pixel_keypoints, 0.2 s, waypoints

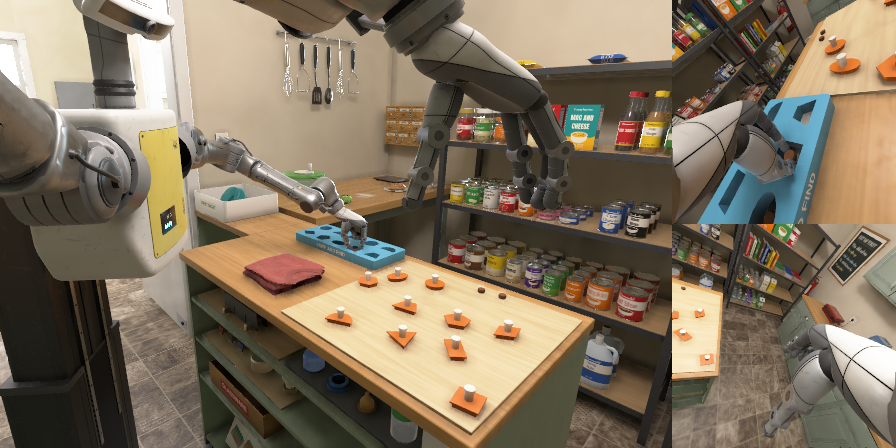R 131 -30 380, -1 96 28, 99 -2 10, 104, tips 9 -10 133, 25 112 135, 7 113 135, -11 113 131. L 68 83 1396, 4 96 28, -100 3 4, 6, tips 16 -33 134, 17 -64 136, 7 -48 75, -11 -44 66. Base. Camera 515, 0 -96 -28

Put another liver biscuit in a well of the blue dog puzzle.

R650251500 L517484500516534500521533500t500499500i500501500m500500500r500500500 B500500500
